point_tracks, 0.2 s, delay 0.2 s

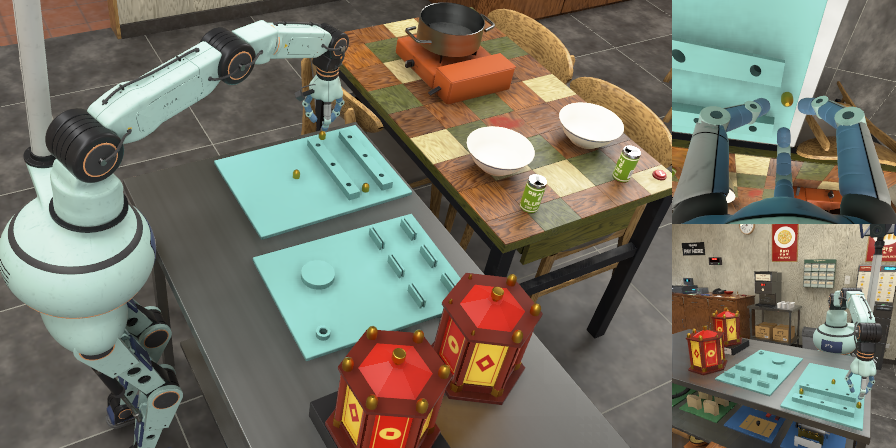R -35 -288 2162, -8 72 69, -15 -70 70, 38, tips 0 -27 146, 23 13 146, -24 13 146. Base. Camera 2186, 8 -72 -69
0: (325.5, 83.2, 2.079)
1: (323.9, 125.8, 2.142)
2: (321.1, 113.3, 2.183)
3: (0.000, -0.027, 0.146)
4: (0.023, 0.013, 0.146)
5: (-0.024, 0.013, 0.146)
base: (0.000, 0.000, 0.000)

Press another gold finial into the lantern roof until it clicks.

0: (325.5, 83.2, 2.079)
1: (323.9, 125.8, 2.142)
2: (321.1, 113.2, 2.183)
4: (0.023, 0.014, 0.146)
5: (-0.024, 0.014, 0.146)
base: (0.000, 0.014, 0.000)
